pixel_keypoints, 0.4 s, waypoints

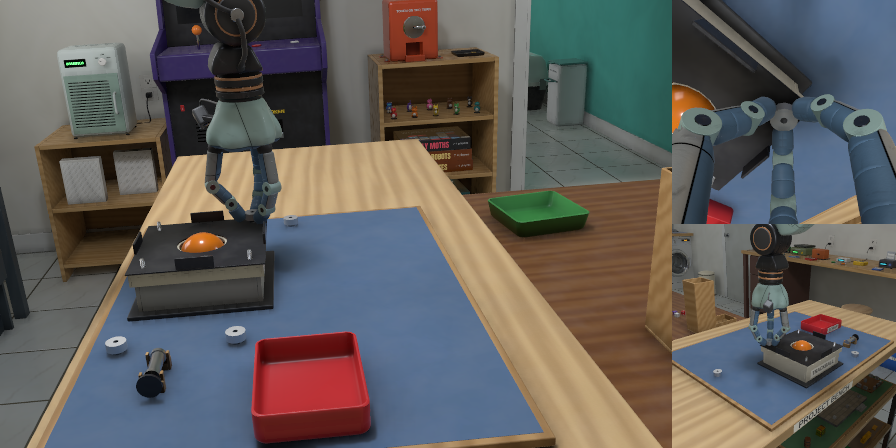R -112 -19 940, 5 93 35, 96 -14 24, 16, tips 0 -16 146, 13 8 146, -15 7 147. Base. Camera 388, -6 -94 -35

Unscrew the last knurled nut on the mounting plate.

R407343499412480495421472504t500509496i488494494m514495493 B500500500
